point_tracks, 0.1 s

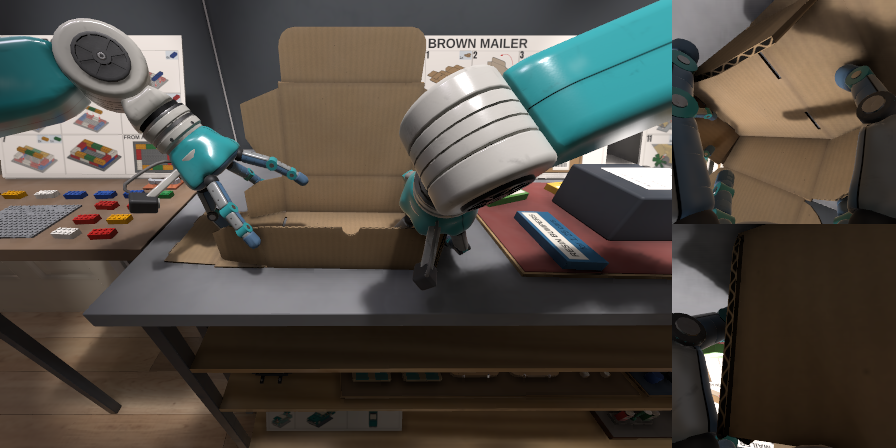R 139 -12 361, 25 17 95, -49 -83 28, 71, tips 0 -43 123, 43 0 123, 0 41 123, -43 0 123. L -108 -21 358, 59 64 48, -80 56 23, 117, tips 0 56 126, 78 0 120, 0 -74 123, -75 0 122. Base. Head 0 36. Camera 241, 0 -81 -58
0: (442.5, 190.2, 0.246)
1: (448.4, 240.7, 0.348)
2: (411.4, 190.3, 0.373)
3: (0.000, -0.043, 0.123)
4: (0.043, 0.000, 0.123)
5: (0.000, 0.041, 0.123)
6: (-0.043, 0.000, 0.123)
10: (188.8, 143.1, 0.300)
11: (228.6, 234.6, 0.374)
12: (296.8, 180.7, 0.342)
13: (0.000, 0.056, 0.126)
14: (0.078, 0.000, 0.120)
15: (0.000, -0.074, 0.123)
16: (-0.075, 0.000, 0.122)
base: (0.000, 0.000, 0.000)
head: (0.001, 0.620)

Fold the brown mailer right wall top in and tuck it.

0: (445.5, 187.8, 0.249)
1: (447.5, 233.8, 0.351)
2: (419.4, 196.0, 0.372)
3: (0.000, -0.044, 0.124)
4: (0.042, 0.000, 0.123)
5: (0.000, 0.019, 0.119)
10: (190.4, 155.1, 0.308)
11: (227.2, 244.8, 0.381)
12: (298.3, 188.0, 0.349)
13: (0.000, 0.074, 0.122)
14: (0.073, 0.000, 0.122)
16: (-0.073, 0.000, 0.123)
head: (0.002, 0.619)
